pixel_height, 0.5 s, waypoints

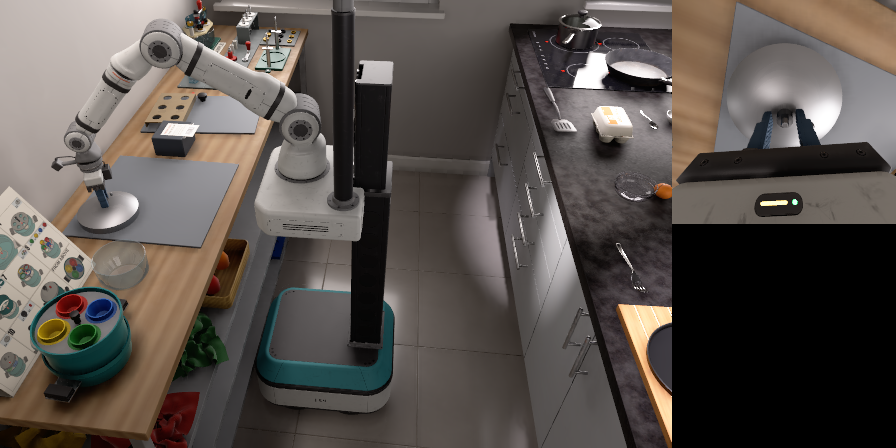R -705 1038 1309, 1 100 1, -31 0 95, 31. Base. Camera 1106, -1 66 75, 100 1 0

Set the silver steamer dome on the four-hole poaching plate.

R103199068500500500469 B500500500
